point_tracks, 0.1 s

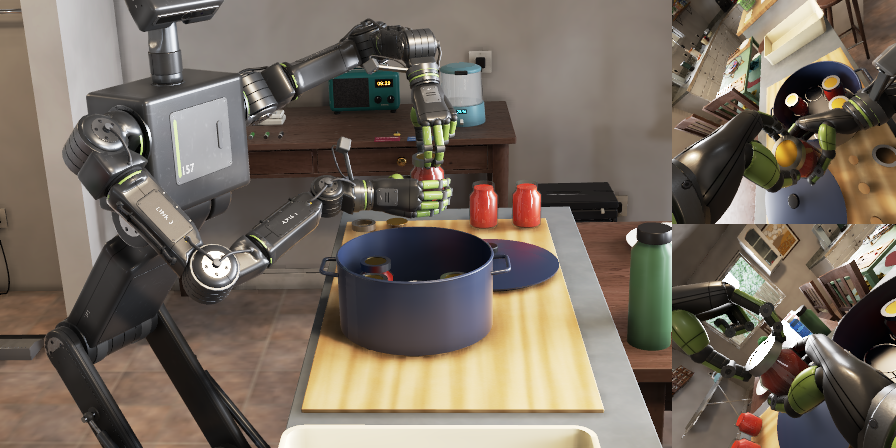R 193 -85 2068, 70 -19 69, 72 19 -67, 52, tips 15 13 124, 21 79 125, 4 80 125, -13 83 121, -28 84 109. L 179 -133 2036, 4 92 40, -23 -38 90, 50, tips 15 -14 124, 24 -79 125, 5 -79 125, -10 -43 56, -22 -42 51. Base. Camera 1634, -5 -94 -33
0: (391.8, 190.8, 1.985)
1: (417.5, 177.7, 2.092)
2: (445.5, 183.7, 2.044)
3: (0.015, 0.013, 0.124)
4: (0.021, 0.079, 0.125)
5: (0.004, 0.080, 0.125)
6: (-0.013, 0.083, 0.121)
7: (-0.028, 0.084, 0.109)
10: (425.3, 96.3, 1.989)
11: (420.4, 149.6, 2.068)
12: (431.3, 160.9, 2.005)
13: (0.015, -0.014, 0.124)
14: (0.024, -0.079, 0.125)
15: (0.005, -0.079, 0.125)
16: (-0.010, -0.043, 0.056)
17: (-0.022, -0.042, 0.051)
base: (0.000, 0.000, 0.000)

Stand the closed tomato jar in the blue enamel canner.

0: (392.0, 190.6, 1.985)
1: (420.4, 178.2, 2.087)
2: (442.6, 183.0, 2.049)
3: (0.017, 0.049, 0.115)
4: (0.021, 0.060, 0.122)
5: (0.004, 0.071, 0.123)
6: (-0.012, 0.077, 0.121)
7: (-0.028, 0.080, 0.110)
10: (425.7, 96.4, 1.989)
11: (427.2, 150.8, 2.061)
12: (424.8, 160.1, 2.011)
13: (0.018, -0.051, 0.114)
14: (0.022, -0.060, 0.121)
15: (0.006, -0.060, 0.119)
16: (-0.010, -0.042, 0.056)
17: (-0.021, -0.042, 0.051)
